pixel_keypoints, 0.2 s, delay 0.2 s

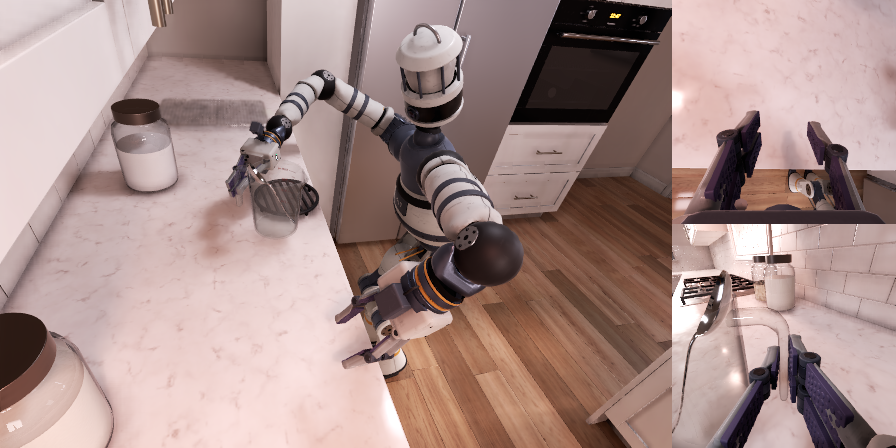R -223 -85 808, -32 73 -61, -95 -24 21, 9. L 26 162 514, -59 57 58, -31 -82 49, 52. Camera 572, 11 -79 -61

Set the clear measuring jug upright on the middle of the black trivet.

R432368590416411598408409596 L576611500509631500525703500
